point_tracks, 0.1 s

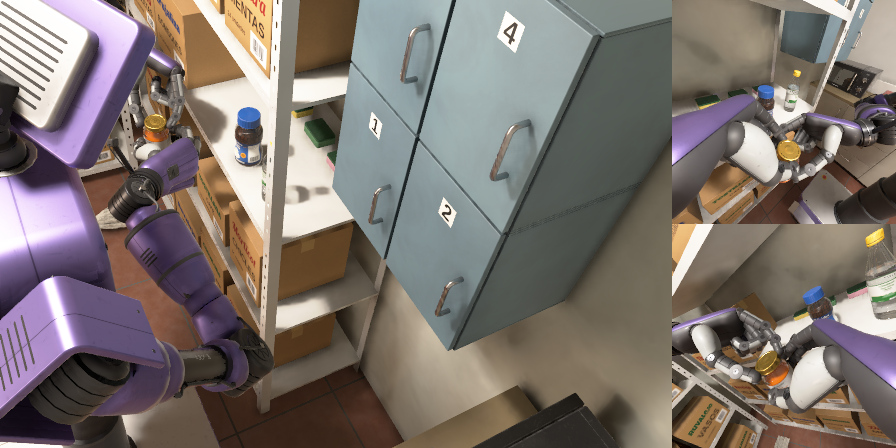R -496 -238 1815, -47 -40 79, 88 -29 38, 63, tips 26 36 217, 41 125 219, 11 126 219, -18 75 98, -39 73 89. L -496 -286 1783, -6 100 8, -99 -5 -11, 30, tips 27 -43 218, 26 -122 219, 12 -76 112, -17 -71 100, -38 -72 90. Camera 1320, 11 -66 -74
0: (169.7, 151.1, 1.721)
1: (143.2, 141.5, 1.799)
2: (172.4, 134.4, 1.832)
3: (0.026, 0.036, 0.217)
4: (0.041, 0.125, 0.219)
5: (0.011, 0.126, 0.219)
6: (-0.018, 0.075, 0.098)
7: (-0.039, 0.073, 0.089)
10: (156.5, 74.8, 1.773)
11: (145.5, 118.3, 1.780)
12: (164.2, 119.6, 1.785)
13: (0.027, -0.043, 0.218)
14: (0.026, -0.122, 0.219)
15: (0.012, -0.076, 0.112)
16: (-0.017, -0.071, 0.100)
17: (-0.038, -0.072, 0.090)

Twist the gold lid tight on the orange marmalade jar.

0: (175.8, 149.5, 1.727)
1: (147.1, 141.9, 1.799)
2: (169.7, 134.1, 1.831)
3: (0.030, 0.066, 0.211)
4: (0.040, 0.111, 0.216)
5: (0.010, 0.112, 0.215)
6: (-0.018, 0.076, 0.097)
7: (-0.038, 0.073, 0.089)
10: (161.5, 75.2, 1.774)
11: (149.3, 117.9, 1.783)
12: (162.2, 119.9, 1.783)
13: (0.028, -0.073, 0.211)
14: (0.030, -0.094, 0.212)
15: (0.012, -0.077, 0.111)
16: (-0.017, -0.073, 0.099)
17: (-0.038, -0.072, 0.089)
